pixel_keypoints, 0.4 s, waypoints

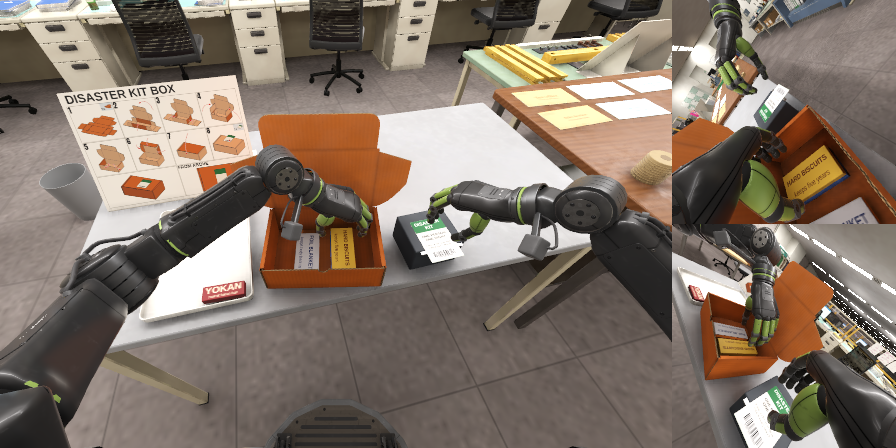R 217 5 559, -19 48 86, -70 -67 22, 40, tips 16 19 124, 21 74 125, 4 74 125, -12 74 122, -28 77 109. L 13 17 620, 0 50 87, -100 5 -3, 68, tips 15 -5 124, 21 -88 126, 4 -88 126, -13 -87 122, -27 -86 109. Base. Head 0 50. Camera 1362, 0 -64 -77

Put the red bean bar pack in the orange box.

R645450499618516501597489498t501500500i501500500m500499500r500499500l500500500 L466442456452510436487486475t500498500i500503500m500503500r500501500l500499500 B500500500 E501500
